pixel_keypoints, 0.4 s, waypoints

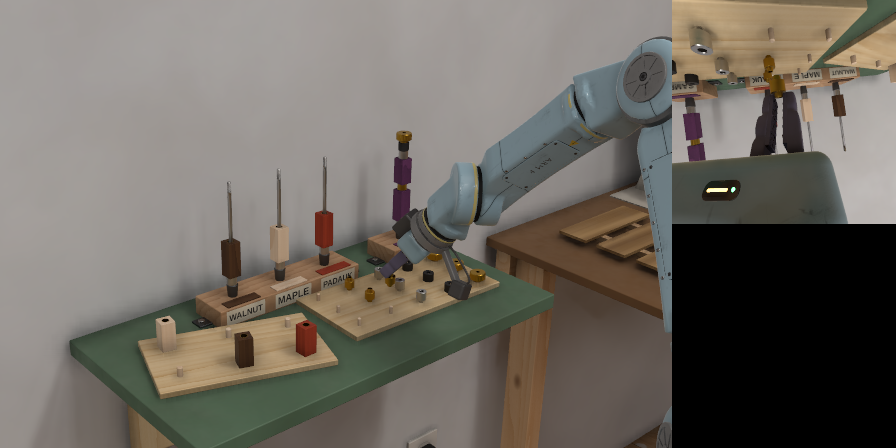R 81 66 1482, -57 55 61, -52 33 -79, 8. Base. Camera 1598, 1 -92 -39

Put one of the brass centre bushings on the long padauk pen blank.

R558347500524412508509420509 B500500500
